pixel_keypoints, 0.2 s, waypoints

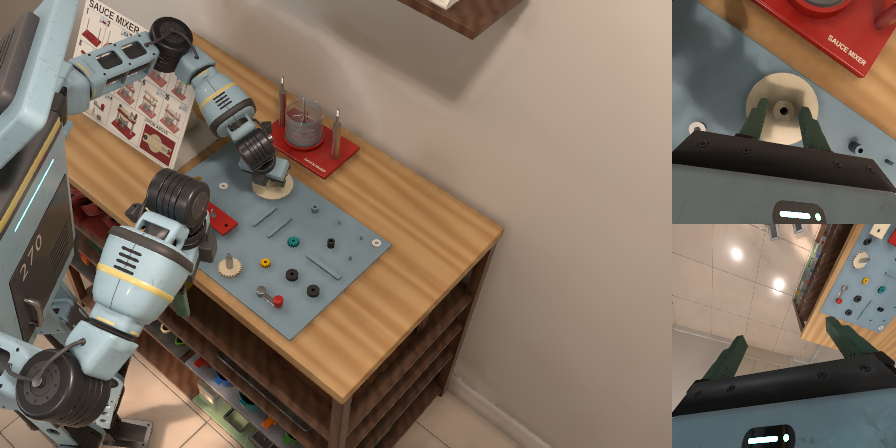R -237 92 1273, -5 63 77, 15 -76 63, 110. L -160 -112 1917, 10 28 96, 94 30 -19, 44. Base. Camera 1450, 5 -63 -77

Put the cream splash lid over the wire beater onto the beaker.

R350515500346630500367536500 L426407500442435501429429499 B501500500
